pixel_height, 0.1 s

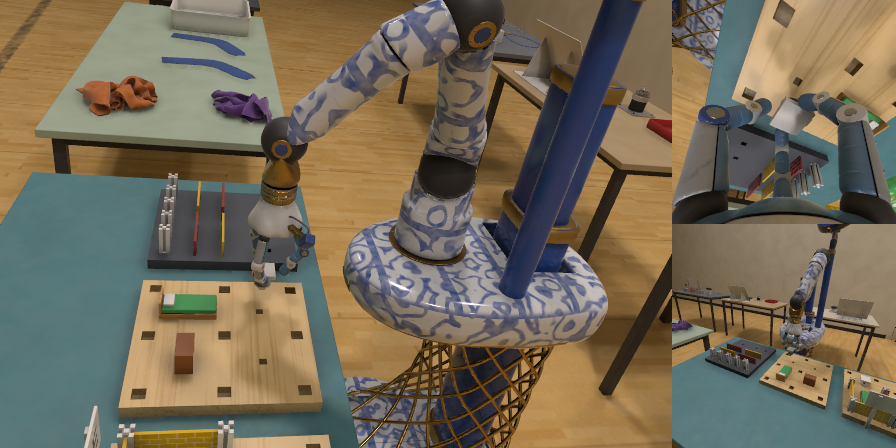R -30 612 836, -1 100 1, -99 -1 -16, 38, tips 0 -25 144, 26 12 146, -25 11 146. Base. Camera 692, 8 51 86, 99 -15 0

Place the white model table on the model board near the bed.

R268281065499500500485t500500500i491498498m508498498 B500500500
